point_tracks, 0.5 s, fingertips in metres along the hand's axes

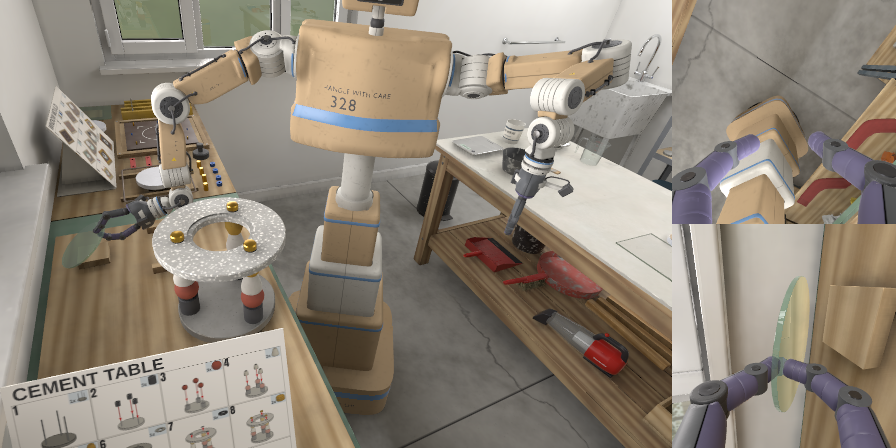R -661 24 1128, -88 43 -21, 19 71 68, 0, tips 0 -10 146, 0 6 143. L 425 -2 972, -9 81 58, -51 47 -72, 42, tips 0 29 146, 0 -29 146. Base. Camera 1634, 8 -81 -59
0: (141.7, 213.2, 1.153)
1: (97.8, 228.9, 1.121)
2: (101.9, 233.8, 1.135)
3 thumb: (0.000, -0.010, 0.146)
4 index: (0.000, 0.006, 0.143)
10: (529.0, 179.1, 0.902)
11: (508.1, 228.4, 0.949)
12: (513.0, 216.5, 0.994)
13 thumb: (0.000, 0.029, 0.146)
14 index: (0.000, -0.029, 0.146)
base: (0.000, 0.000, 0.000)

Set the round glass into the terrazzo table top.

0: (139.4, 210.3, 1.141)
1: (97.0, 232.3, 1.087)
2: (101.1, 237.1, 1.101)
3 thumb: (0.000, 0.007, 0.136)
4 index: (0.000, -0.012, 0.135)
10: (529.0, 179.0, 0.902)
11: (508.0, 228.3, 0.949)
12: (512.9, 216.3, 0.994)
13 thumb: (0.000, 0.030, 0.146)
